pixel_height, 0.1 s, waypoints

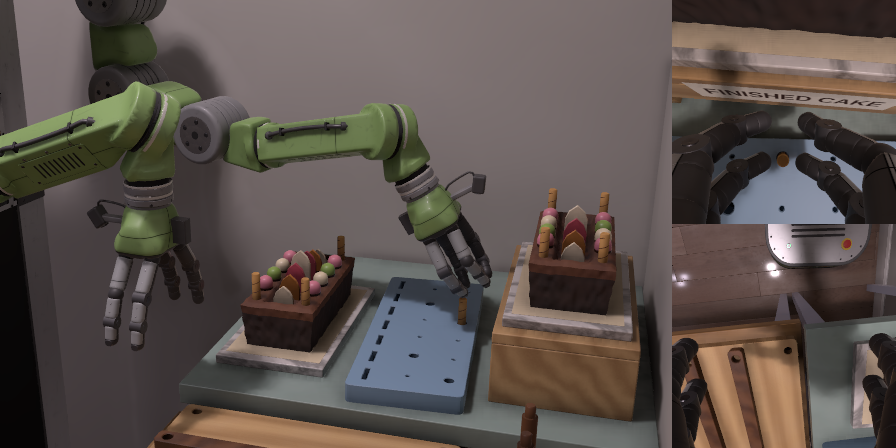R -230 470 1030, 0 100 0, 36 0 93, 126, tips 18 -74 147, 18 74 147, -18 74 147, -18 -74 147. L 201 488 1192, 52 85 -12, -22 0 -97, 19, tips 18 18 147, 18 -18 147, -18 -18 146, -18 18 146. Base. Camera 587, 0 32 95, 100 0 0

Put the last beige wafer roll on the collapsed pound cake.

R156313117500500500500 L470288082500500500501t500500500i500500500m500500500r500500500 B500500500
